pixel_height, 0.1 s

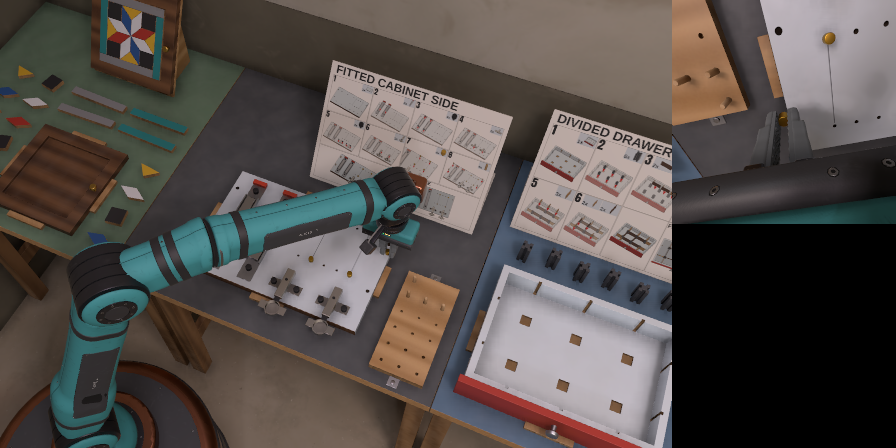R 105 1346 749, 0 100 0, -91 0 40, 10. Camera 1425, -1 85 52, 100 1 0

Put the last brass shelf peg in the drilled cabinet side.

R374229071501500500490
